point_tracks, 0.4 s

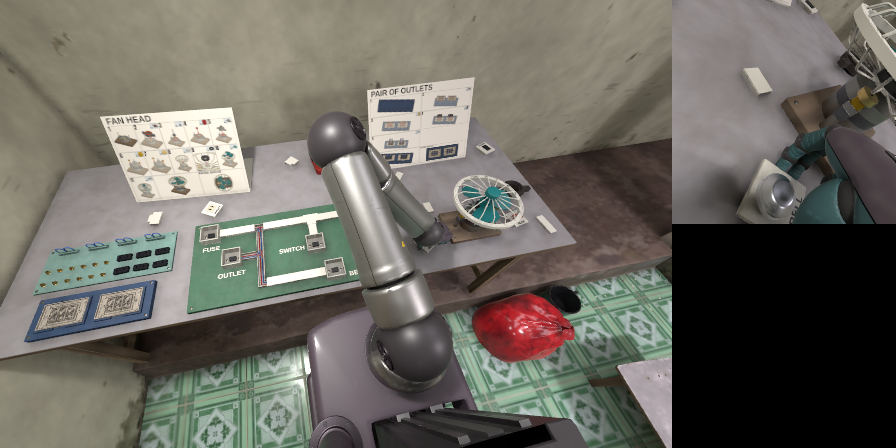R 303 58 883, 0 55 84, 74 -57 37, 53, tips 15 13 124, 23 81 125, 6 81 125, -10 40 62, -21 40 56. Base. Camera 1608, 0 -55 -84
0: (436.8, 220.6, 0.782)
1: (418.7, 246.9, 0.870)
2: (431.9, 234.1, 0.896)
3: (0.015, 0.013, 0.124)
4: (0.023, 0.081, 0.125)
5: (0.006, 0.081, 0.125)
6: (-0.010, 0.040, 0.062)
7: (-0.021, 0.040, 0.056)
base: (0.000, 0.000, 0.000)

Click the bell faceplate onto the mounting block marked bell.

0: (438.2, 213.8, 0.749)
1: (420.7, 240.5, 0.839)
2: (431.8, 230.2, 0.859)
3: (0.016, 0.029, 0.122)
4: (0.023, 0.073, 0.124)
5: (0.006, 0.071, 0.123)
6: (-0.010, 0.040, 0.058)
7: (-0.021, 0.040, 0.053)
